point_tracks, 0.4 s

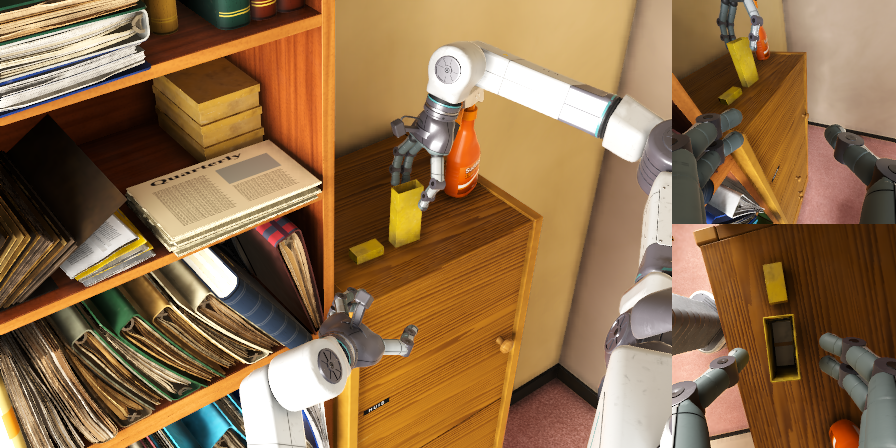R 135 -61 1611, -27 84 47, -43 -54 72, 64, tips 0 -41 146, 12 40 147, -12 40 147. L 70 138 1359, 44 -22 87, 83 46 -31, 74, tips 0 46 146, 12 -45 147, -12 -45 147. Camera 2281, 0 -79 -61
0: (433.5, 127.7, 1.554)
1: (423.5, 200.8, 1.581)
2: (400.4, 176.3, 1.641)
3: (0.000, -0.041, 0.146)
4: (0.012, 0.040, 0.147)
5: (-0.012, 0.040, 0.147)
10: (347.0, 343.0, 1.255)
11: (409.2, 331.4, 1.345)
12: (355.3, 300.4, 1.374)
13: (0.000, 0.046, 0.146)
14: (0.012, -0.045, 0.147)
15: (-0.012, -0.045, 0.147)

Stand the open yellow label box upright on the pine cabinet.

0: (449.5, 93.2, 1.486)
1: (439.0, 170.3, 1.512)
2: (414.0, 145.8, 1.573)
5: (-0.012, 0.041, 0.147)
10: (347.3, 342.8, 1.255)
11: (409.6, 331.4, 1.345)
12: (355.3, 300.2, 1.374)
14: (0.012, -0.046, 0.147)
